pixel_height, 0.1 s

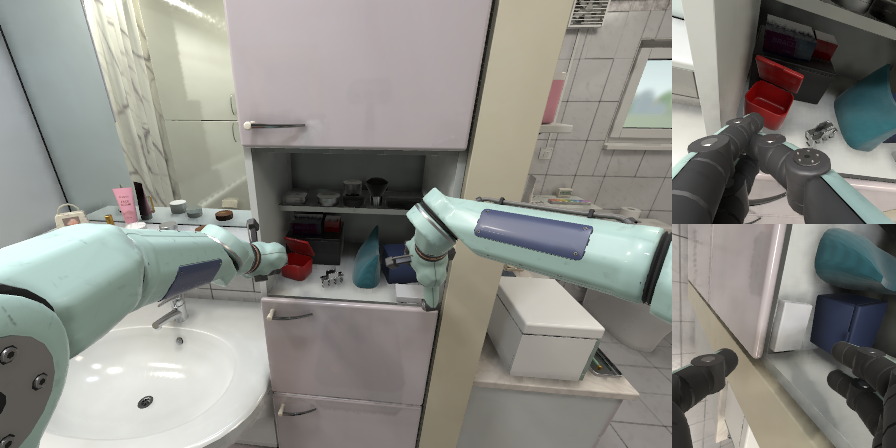R 203 405 592, 14 80 58, -7 -57 82, 89, tips 0 -57 176, 15 55 178, -15 55 178. L -132 384 645, 22 53 82, 95 -32 -5, 0, tips 0 -27 171, 15 -30 190, -15 -32 192. Camera 515, 0 40 92, 100 0 0

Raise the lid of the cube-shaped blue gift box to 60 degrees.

R420277107499499500517t500490500i500510500m500510500 L288262129502504502500t500486489i500508500m500512499
